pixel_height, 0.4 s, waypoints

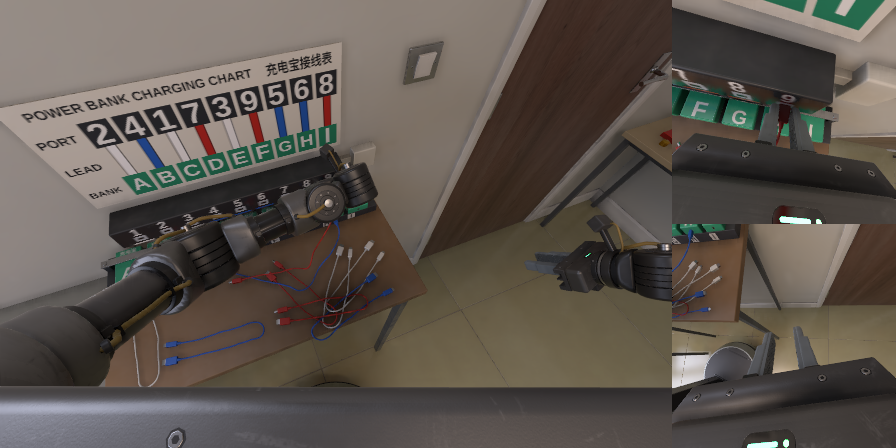R 443 598 304, -35 79 51, 82 0 57, 27. L -14 608 532, -25 73 64, 93 0 37, 16. Base. Head 0 56. Camera 770, 0 83 56, 100 0 0

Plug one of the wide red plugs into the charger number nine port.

R536260173 L330185162499501500514 B500500500
